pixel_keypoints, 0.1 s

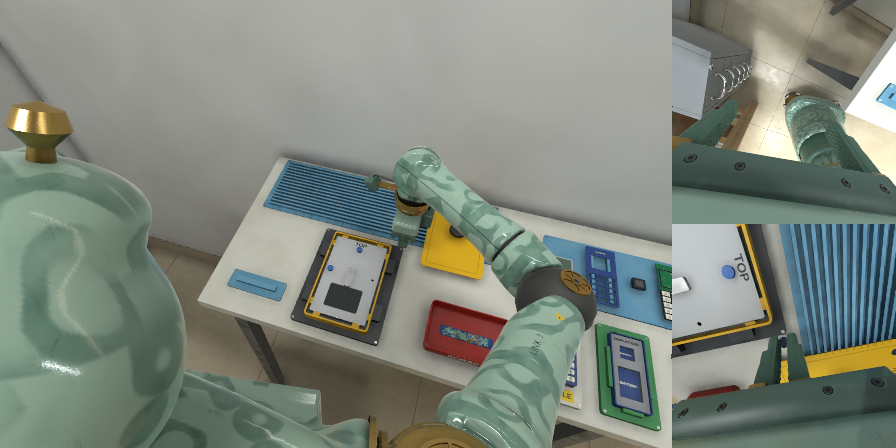R 145 32 842, 2 59 81, 31 -77 55, 9. L -431 50 735, 1 59 81, 99 10 -9, 110. Base. Camera 751, -1 -58 -81

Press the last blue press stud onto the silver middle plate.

R561489472553547477556536472 L234480500
